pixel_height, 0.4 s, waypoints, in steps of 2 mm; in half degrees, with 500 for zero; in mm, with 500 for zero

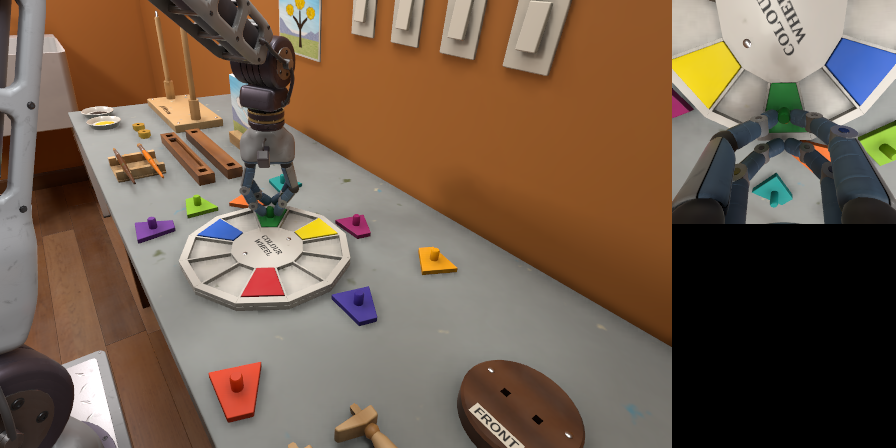R -106 367 654, 0 100 1, -100 0 -9, 10, tips 18 -12 147, 18 13 147, -18 7 144, -18 -7 144. Camera 1201, 2 53 85, 100 -4 0

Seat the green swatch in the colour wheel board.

R270201419500500500504t500497500i500502500m500502500r500498500
